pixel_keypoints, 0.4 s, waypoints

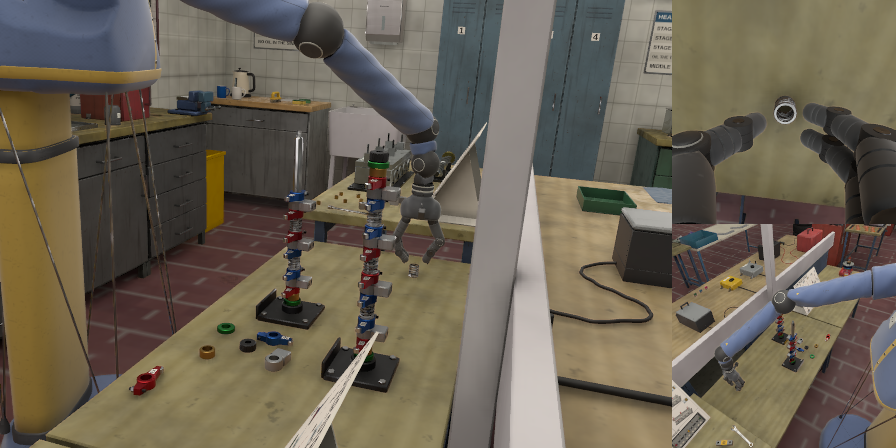R 226 89 1705, -6 96 27, -98 -11 15, 37, tips 0 -30 176, 15 29 178, -15 29 178. Base. Camera 602, 6 -96 -28

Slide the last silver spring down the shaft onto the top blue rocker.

R581499505585561505569557504t500501500i500500500m500500500 B500500500
